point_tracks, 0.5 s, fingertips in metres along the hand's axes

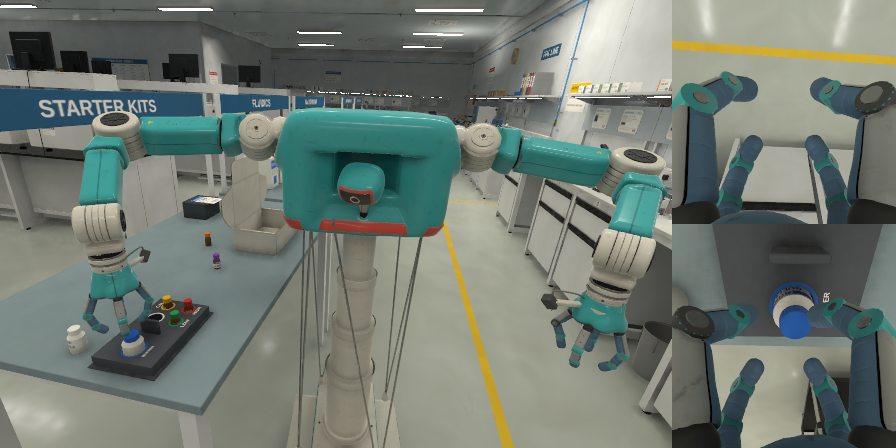R -430 198 670, -3 93 36, 58 31 -75, 51, tips 0 -33 123, 31 0 123, 0 32 123, -32 0 123. L 469 246 631, -4 93 37, -61 -32 73, 54, tips 0 34 123, 34 0 123, 0 -34 123, -33 0 123. Base. Camera 538, 4 -93 -36
0: (110.1, 268.2, 0.627)
1: (121.0, 311.6, 0.697)
2: (124.3, 330.4, 0.643)
3 thumb: (0.000, -0.033, 0.123)
4 index: (0.031, 0.000, 0.123)
5 middle: (0.000, 0.032, 0.123)
6 ring: (-0.032, 0.000, 0.123)
10: (602.3, 299.1, 0.587)
11: (559.7, 341.0, 0.658)
12: (604.4, 364.3, 0.604)
13 thumb: (0.000, 0.034, 0.123)
14 index: (0.034, 0.000, 0.123)
15 middle: (0.000, -0.034, 0.123)
16 ring: (-0.033, 0.000, 0.123)
base: (0.000, 0.000, 0.000)

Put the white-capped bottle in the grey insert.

0: (61.1, 250.8, 0.627)
1: (77.1, 295.5, 0.699)
2: (76.6, 313.8, 0.643)
3 thumb: (0.000, -0.034, 0.123)
4 index: (0.034, 0.000, 0.123)
5 middle: (0.000, 0.034, 0.123)
6 ring: (-0.034, 0.000, 0.123)
10: (602.3, 299.1, 0.587)
11: (559.6, 341.0, 0.658)
12: (604.5, 364.3, 0.604)
16 ring: (-0.034, 0.000, 0.123)
